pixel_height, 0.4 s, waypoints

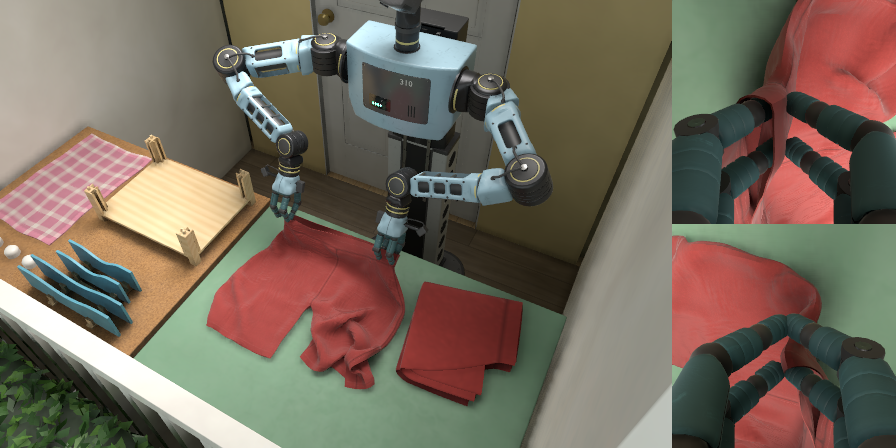R -219 1162 1101, -20 92 -33, 47 39 79, 0, tips 19 -3 131, 19 6 132, -19 7 130, -19 -7 129. L 69 1162 930, -19 92 -34, -46 -39 -80, 0, tips 19 7 128, 19 -7 129, -19 -6 129, -19 7 129. Base. Camera 1282, -4 74 67, 100 6 0

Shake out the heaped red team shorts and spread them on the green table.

R299216047504500497500t500523484i500463473m500469478r500530479 L397256047505501498500t500483491i500528481m500527481r500472481
